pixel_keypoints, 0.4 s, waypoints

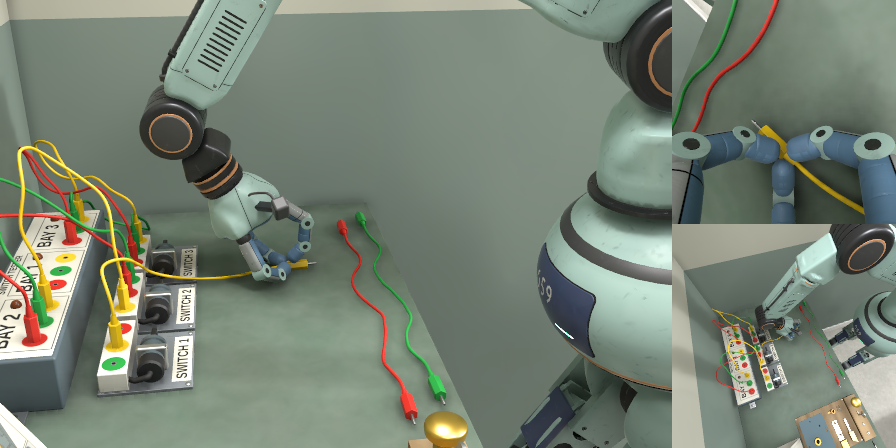R -63 57 1010, 51 71 48, -82 57 3, 9, tips 0 -12 131, 10 6 133, -12 6 133. Base. Camera 483, 0 -91 -42

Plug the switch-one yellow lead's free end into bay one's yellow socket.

R402458497459548497447562497t500503500i494497495m508497495 B500500499
